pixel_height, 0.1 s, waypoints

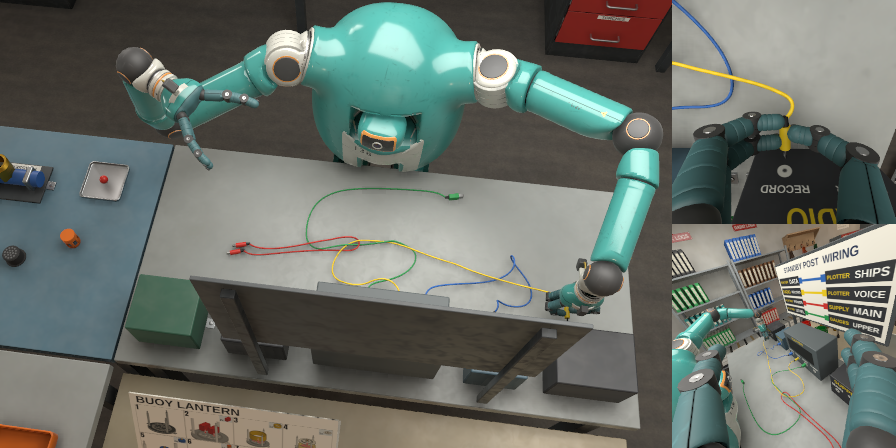R -214 1027 705, 81 14 -57, -59 22 -78, 126, tips 0 -75 146, 12 74 147, -12 74 147. L 525 1423 477, 1 100 5, 99 0 -17, 3, tips 0 12 129, 12 -8 131, -12 -9 131. Base. Camera 1469, -1 90 44, 100 1 0

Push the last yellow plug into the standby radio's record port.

R227131441500499500500 L564314040499498500497t500485490i500512492m500511493 B500500500
